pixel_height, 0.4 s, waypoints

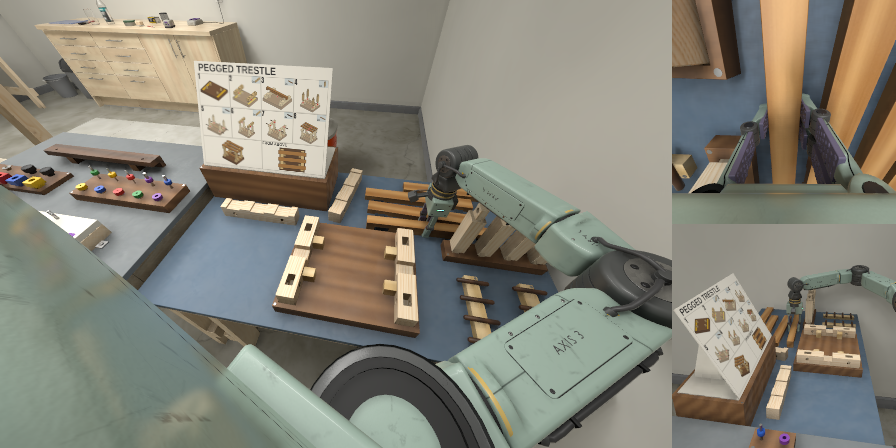R 289 550 469, 0 100 0, 15 0 99, 34. Base. Head 31 49. Camera 574, 0 75 66, 100 0 0

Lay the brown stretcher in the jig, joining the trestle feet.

R425223042500500500488 B500500500
